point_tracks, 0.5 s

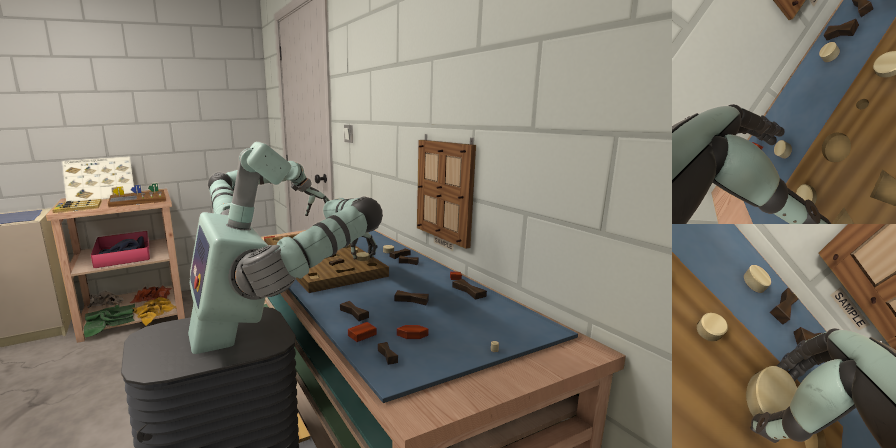R 94 109 1503, 3 96 26, 92 -13 37, 42, tips 12 11 104, 18 66 105, 4 66 105. L -71 -45 1763, 3 97 26, -99 7 -13, 81, tips 13 10 103, 18 -89 104, 3 -90 105. Base. Camera 568, -3 -96 -27
0: (361.1, 221.1, 1.472)
1: (353.7, 255.5, 1.492)
2: (369.6, 252.6, 1.515)
3: (0.012, 0.011, 0.104)
4: (0.018, 0.066, 0.105)
5: (0.004, 0.066, 0.105)
10: (316.7, 183.3, 1.732)
11: (305.7, 212.9, 1.756)
12: (329.9, 211.4, 1.770)
13: (0.013, 0.010, 0.103)
14: (0.018, -0.089, 0.104)
15: (0.003, -0.090, 0.105)
base: (0.000, 0.000, 0.000)

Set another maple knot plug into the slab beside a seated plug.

0: (361.4, 220.5, 1.472)
1: (353.6, 254.9, 1.491)
2: (370.1, 252.0, 1.516)
3: (0.012, 0.009, 0.104)
4: (0.018, 0.067, 0.106)
5: (0.004, 0.068, 0.105)
10: (316.8, 183.4, 1.733)
11: (305.7, 213.0, 1.757)
12: (330.0, 211.5, 1.770)
